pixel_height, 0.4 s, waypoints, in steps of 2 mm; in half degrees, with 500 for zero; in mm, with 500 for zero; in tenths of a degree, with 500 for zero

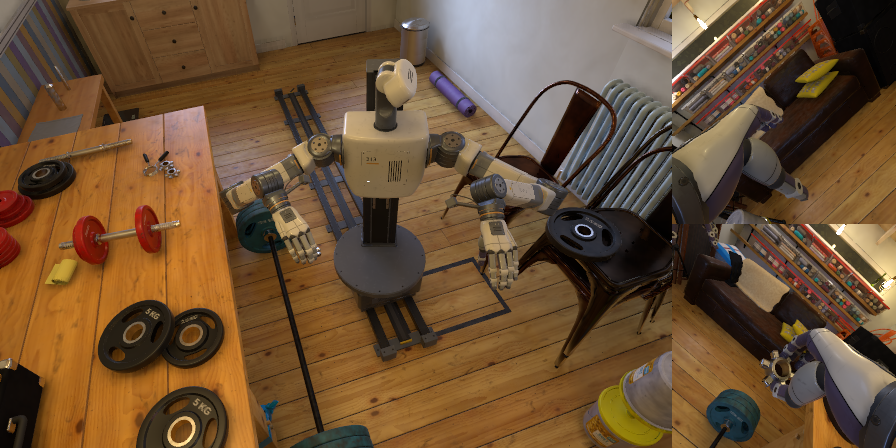R -126 850 665, 21 91 -34, 48 -40 -78, 39, tips 15 26 124, 20 77 125, 4 84 125, -12 76 122, -28 78 109. L 351 861 586, 0 90 -43, 0 43 90, 96, tips 15 12 123, 21 -106 124, 4 -106 125, -13 -107 122, -28 -104 102. Base. Camera 1806, -4 74 67, 100 6 0

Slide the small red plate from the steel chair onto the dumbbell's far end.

R306251478500500500484t503532488i498487498m502478494r500500500l500500500 L487272472500500500500t500500500i500500500m500500500r500500500l500500500 B475491651
